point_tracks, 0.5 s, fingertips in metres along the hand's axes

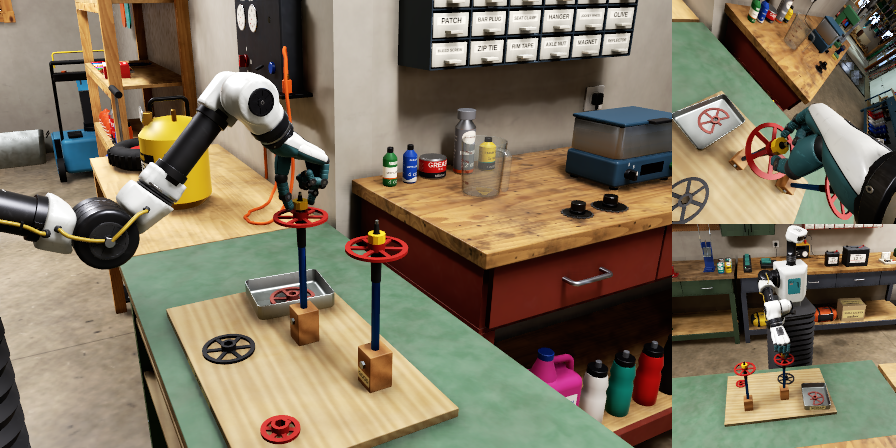R -64 -42 1092, 1 94 35, 75 -24 62, 19, tips 15 23 124, 15 71 125, 7 43 74, -10 41 64, -22 39 59. Base. Camera 650, -1 -94 -35
0: (297.4, 133.4, 1.050)
1: (290.7, 201.8, 1.080)
2: (307.8, 197.1, 1.104)
3 thumb: (0.015, 0.023, 0.124)
4 index: (0.015, 0.071, 0.125)
5 middle: (0.007, 0.043, 0.074)
6 ring: (-0.010, 0.041, 0.064)
7 little: (-0.022, 0.039, 0.059)
base: (0.000, 0.000, 0.000)

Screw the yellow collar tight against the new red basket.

0: (297.4, 133.0, 1.050)
1: (299.0, 202.5, 1.073)
2: (299.7, 195.6, 1.110)
3 thumb: (0.014, 0.023, 0.124)
4 index: (0.015, 0.070, 0.125)
6 ring: (-0.010, 0.041, 0.066)
7 little: (-0.022, 0.040, 0.059)
